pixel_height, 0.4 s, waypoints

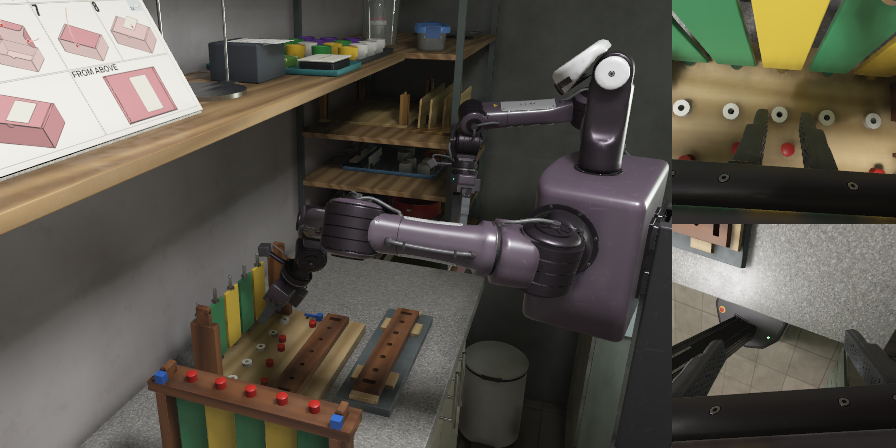R 328 597 1537, -9 96 -28, 1 28 96, 110. L -157 710 1227, -50 84 20, 37 0 93, 28. Base. Camera 828, 0 37 93, 100 0 0

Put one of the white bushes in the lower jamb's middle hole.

R457218232500531500500 L259337056500499501500 B500500500
